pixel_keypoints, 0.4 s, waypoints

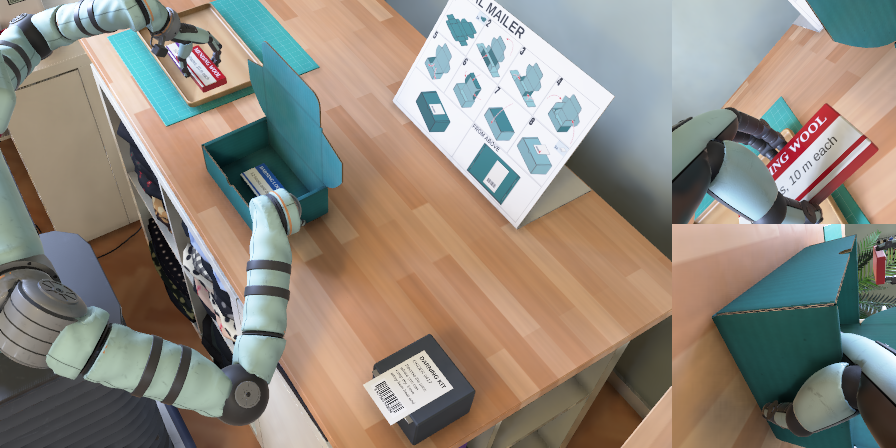R -71 -9 1408, 48 34 81, -48 -67 57, 5, tips 11 31 104, 18 47 104, 3 48 104. L -278 -323 1537, 0 63 78, -84 42 -34, 49, tips 13 -8 104, 18 -69 105, 3 -70 105. Base. Camera 1108, 0 -63 -78

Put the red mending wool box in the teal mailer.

R427457500465497501460487499t501516494i499492497m501495498 L385254440380335445405319443t501480497i500512498m500507499 B500500500
